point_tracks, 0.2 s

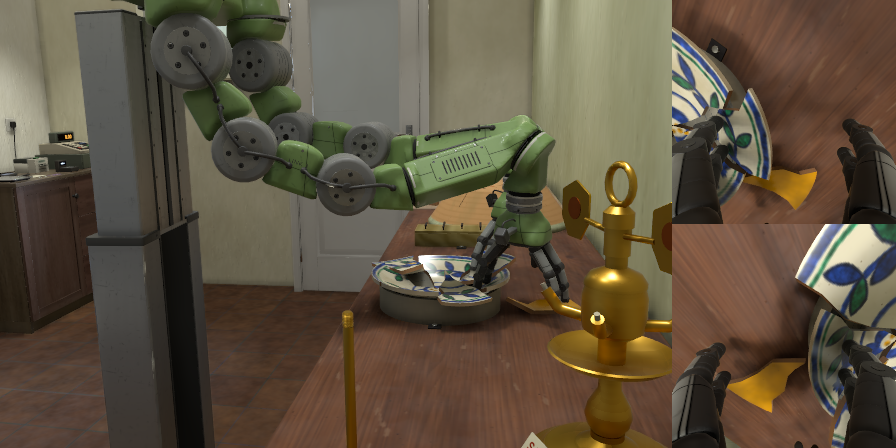R 328 117 1118, 4 95 30, -77 -16 61, 126, tips 19 -73 147, 18 73 147, -18 73 147, -18 -73 147. L 354 83 1264, -4 99 16, 93 -2 36, 126, tips 19 73 147, 18 -75 146, -18 -74 146, -18 73 146. Base. Camera 392, -3 -98 -19
0: (521.8, 224.4, 1.082)
1: (559.3, 297.9, 1.073)
2: (481.1, 279.7, 1.162)
3: (0.019, -0.073, 0.147)
4: (0.018, 0.073, 0.147)
5: (-0.018, 0.073, 0.147)
6: (-0.018, -0.073, 0.147)
10: (515.4, 205.3, 1.245)
11: (540.0, 262.5, 1.290)
12: (479.9, 266.1, 1.237)
13: (0.019, 0.073, 0.147)
14: (0.018, -0.075, 0.146)
15: (-0.018, -0.074, 0.146)
16: (-0.018, 0.073, 0.146)
base: (0.000, 0.000, 0.000)

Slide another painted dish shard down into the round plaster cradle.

0: (521.3, 225.8, 1.083)
1: (559.2, 299.1, 1.073)
2: (481.3, 281.5, 1.163)
4: (0.018, 0.070, 0.148)
5: (-0.018, 0.068, 0.149)
10: (516.2, 205.2, 1.245)
11: (540.8, 262.2, 1.291)
12: (480.8, 266.0, 1.238)
13: (0.019, 0.073, 0.146)
14: (0.018, -0.072, 0.147)
15: (-0.018, -0.070, 0.148)
16: (-0.018, 0.073, 0.147)
